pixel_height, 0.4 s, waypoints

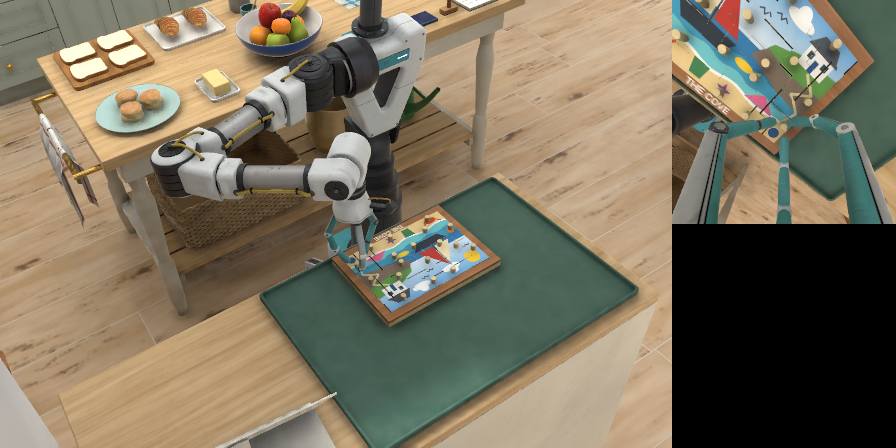R -36 1141 1080, 0 100 0, -70 0 -71, 27, tips 0 -20 200, 17 10 199, -17 10 199. Base. Camera 1193, -5 69 72, 100 7 0

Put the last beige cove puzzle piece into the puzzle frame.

R350241115499505501533t500483500i514508500m486508500 B500500500
